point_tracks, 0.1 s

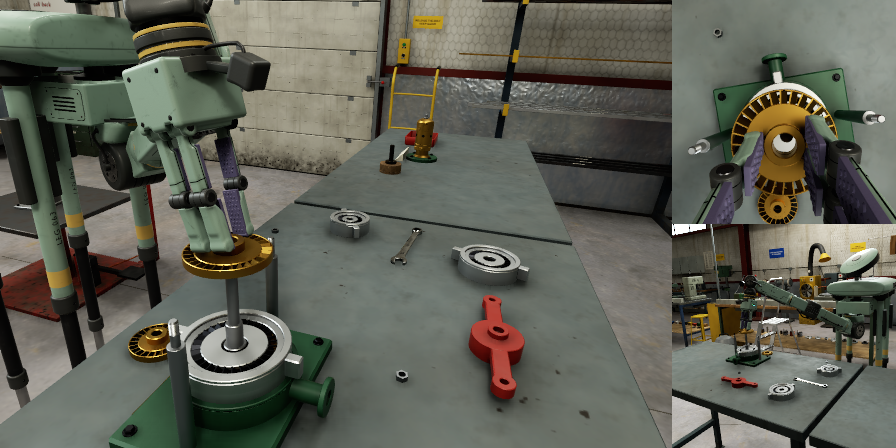R -106 1 407, 19 95 25, -47 32 -82, 30. Base. Camera 359, 4 -92 -38
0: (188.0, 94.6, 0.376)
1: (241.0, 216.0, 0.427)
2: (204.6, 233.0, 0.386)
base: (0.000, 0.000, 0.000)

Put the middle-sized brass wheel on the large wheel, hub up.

0: (189.1, 93.8, 0.375)
1: (231.4, 220.4, 0.414)
2: (217.0, 227.1, 0.398)
